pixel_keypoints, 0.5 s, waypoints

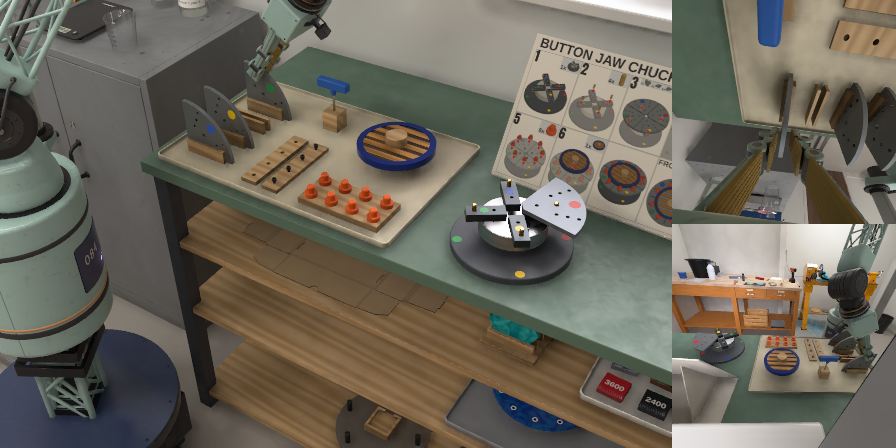R -172 -359 1919, -44 47 77, -56 52 -64, 24. Base. Camera 1025, -4 -78 -62

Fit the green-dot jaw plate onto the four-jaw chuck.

R442226509428268509416281509 B500500500
